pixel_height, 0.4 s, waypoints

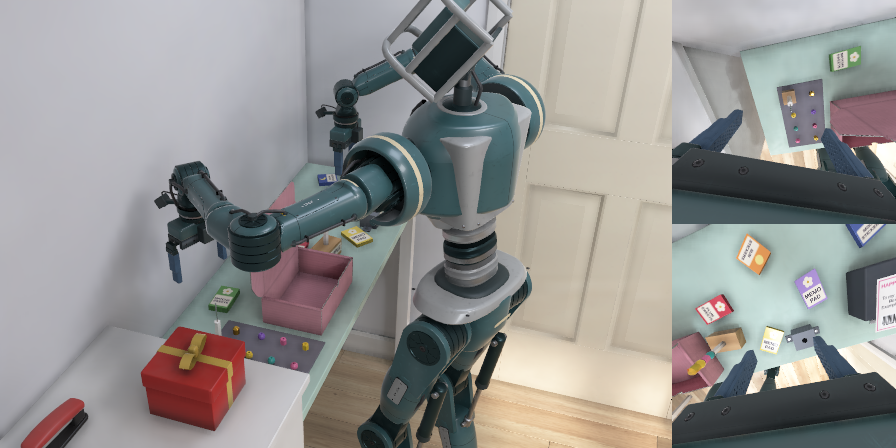R 26 1025 1973, 0 100 -1, 42 1 91, 79. L -289 969 1405, 0 100 0, 68 0 73, 110. Base. Camera 1222, 0 53 85, 100 0 0

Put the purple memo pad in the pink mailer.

R339183079501466500500 L199264253 B500500500
